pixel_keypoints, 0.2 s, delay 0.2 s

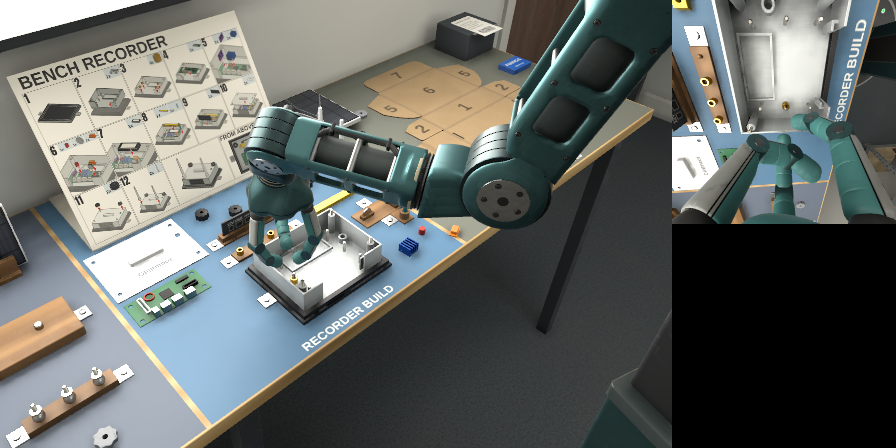R -75 43 890, 3 79 61, 20 59 -78, 26, tips 0 28 105, 16 9 152, -15 9 152. Base. Camera 1486, 1 -76 -65

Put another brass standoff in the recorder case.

R433399543438480543441510541t500500502i500500500m500500500
